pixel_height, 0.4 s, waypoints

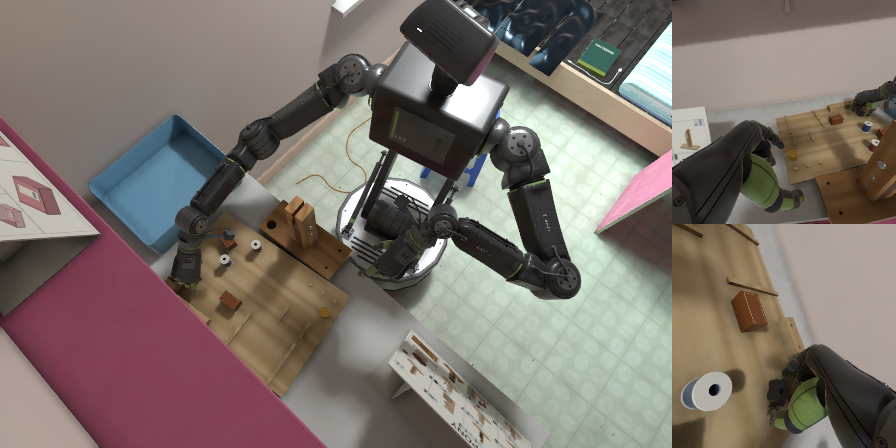R -413 1229 304, -26 97 1, -2 0 -100, 32, tips 15 14 124, 15 79 125, 6 43 74, -10 41 66, -21 39 60. L 92 1029 298, -48 86 18, 49 9 87, 42, tips 15 -7 124, 15 -86 125, 6 -43 74, -10 -40 66, -22 -39 60. Base. Camera 1261, 1 93 36, 100 -1 0

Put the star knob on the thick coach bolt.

R194276030499500501499t500502500i500498500m500500500r500500500l500500500 L368259233500500500499t500500501i500501500m500500499r500500500l500500500 B500500500
